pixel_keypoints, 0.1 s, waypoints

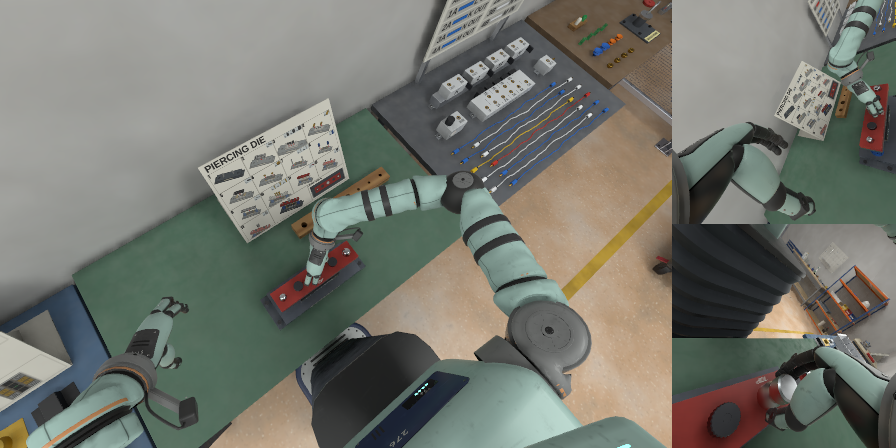R -53 129 852, -9 36 93, -39 85 -36, 36, tips 8 16 104, 22 64 105, 5 66 105. L -254 179 505, -8 36 93, 12 93 -35, 66, tips 12 0 104, 20 -79 105, 5 -79 105. Base. Camera 1844, 8 -36 -93

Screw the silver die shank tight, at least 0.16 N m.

R481553500484553502474586499t504498501i499500500m501499500 L306660498341705501344626497t500500500i500500500m500499500 B500500500
